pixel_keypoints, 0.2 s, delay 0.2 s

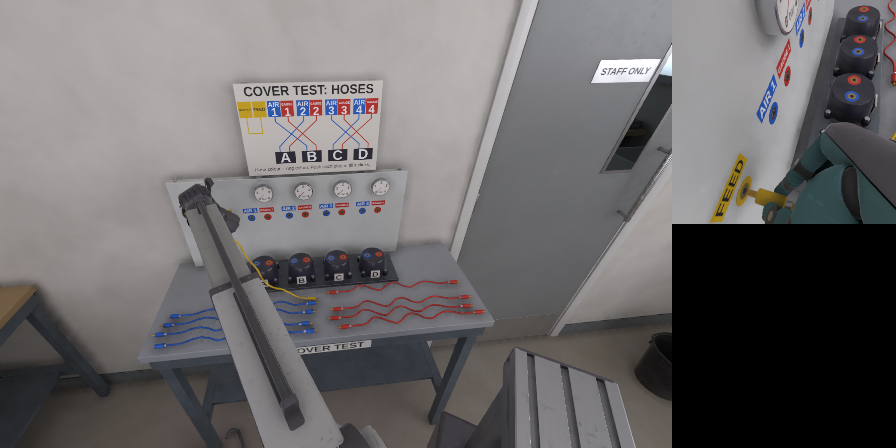R -399 2 1074, -48 25 84, 86 33 39, 0, tips 18 39 121, 16 60 122, 7 32 71, -7 29 65, -17 29 65. Base. Head -64 35. Camera 1696, 0 -82 -58

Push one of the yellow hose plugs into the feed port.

R395483505386496505391499505t502531482i506467485m500500500r499500499l502501501 B500500500
